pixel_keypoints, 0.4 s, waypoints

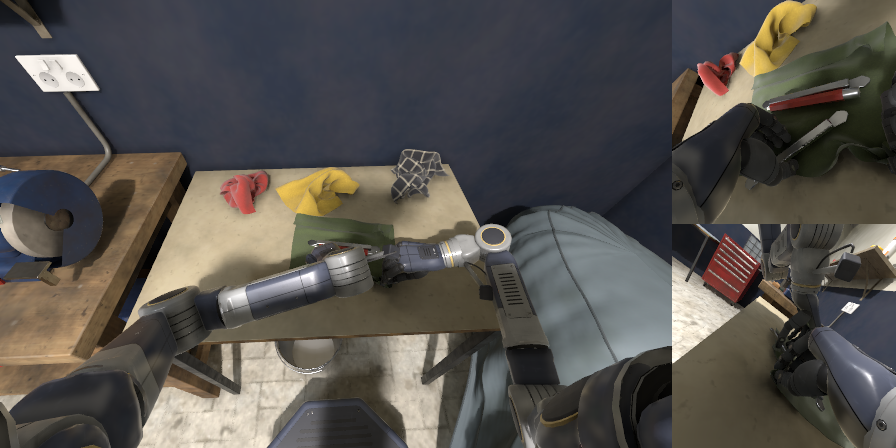R 125 135 641, -52 56 64, -85 -32 -42, 0, tips 16 47 123, 22 58 126, 4 44 124, -13 47 122, -28 49 109. L -8 125 660, 0 65 76, 38 71 -60, 26, tips 15 -27 125, 21 -67 125, 4 -68 125, -12 -68 122, -27 -70 109. Base. Head -3 50. Camera 1402, 0 -64 -77

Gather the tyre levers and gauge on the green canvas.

R587546498554584499548581499t502518492i499486495m500497498r500500500l500501500 L495533499498581507494566494t500493500i500508500m500508500r500510500l500509500 B499500500 E497500
